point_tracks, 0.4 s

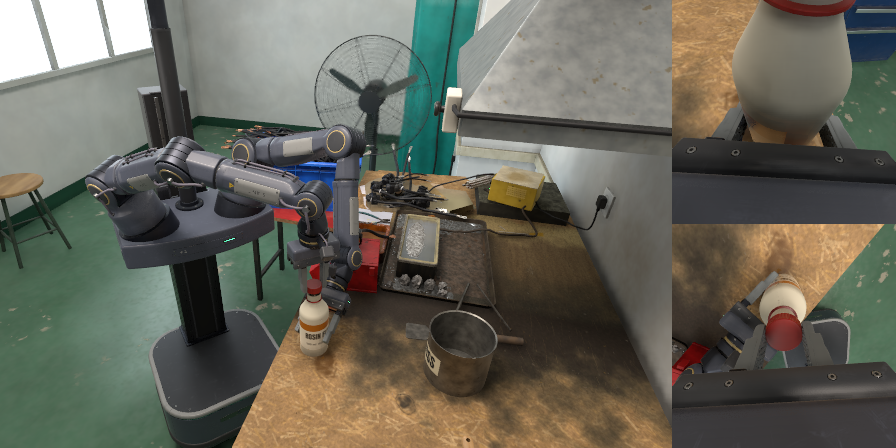R -53 142 1008, -3 86 51, -90 20 -40, 38. L -59 275 1080, -39 82 -42, -90 -24 37, 70. Camera 1592, 2 -86 -51
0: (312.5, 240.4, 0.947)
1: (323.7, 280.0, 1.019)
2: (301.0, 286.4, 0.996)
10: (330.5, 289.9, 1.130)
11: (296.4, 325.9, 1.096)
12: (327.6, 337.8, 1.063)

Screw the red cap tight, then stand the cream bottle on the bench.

0: (312.7, 243.6, 0.953)
1: (322.0, 283.2, 1.023)
2: (303.1, 288.7, 1.004)
10: (330.6, 289.9, 1.130)
11: (298.1, 326.6, 1.095)
12: (325.9, 337.2, 1.065)
